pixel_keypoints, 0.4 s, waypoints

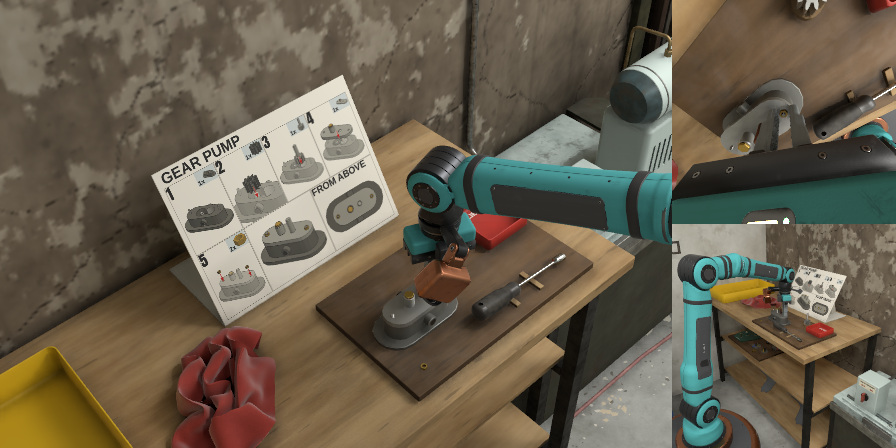R 177 93 1505, 7 73 68, 96 -23 15, 16. Camera 1190, -7 -72 -69

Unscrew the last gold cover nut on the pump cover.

R602505500593571508609587491
